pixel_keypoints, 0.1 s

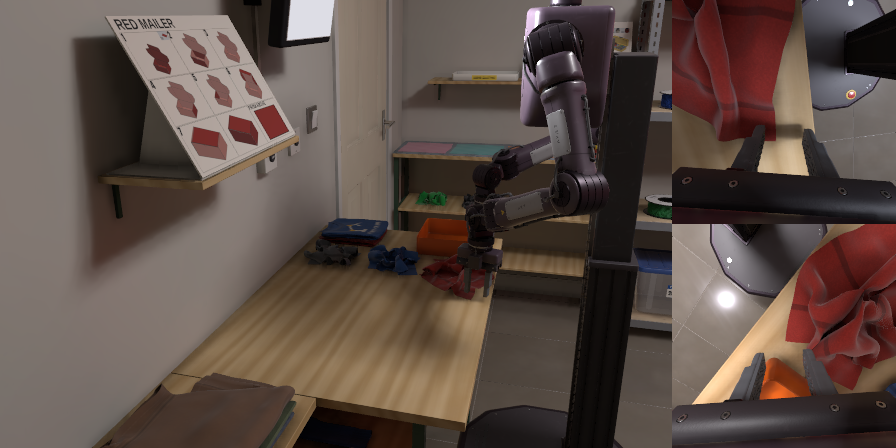R 449 57 1890, 1 95 31, -89 15 -43, 42. L 382 179 1670, 0 95 33, 84 18 -51, 42. Base. Camera 1512, -2 -95 -32

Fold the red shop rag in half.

R647478500652531500636537500 L639535502648599502626593502 B500500500
